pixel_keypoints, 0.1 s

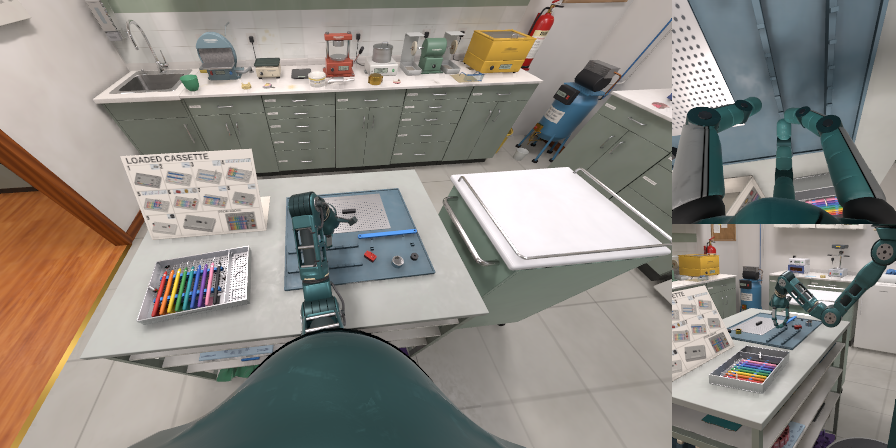R -43 64 759, -3 65 76, -55 62 -56, 21, tips 0 -39 152, 8 5 152, -7 4 153. Base. Camera 693, 0 -63 -78

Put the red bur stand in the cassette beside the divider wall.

R507495489508525488503534496t500500500i499499500m501500500
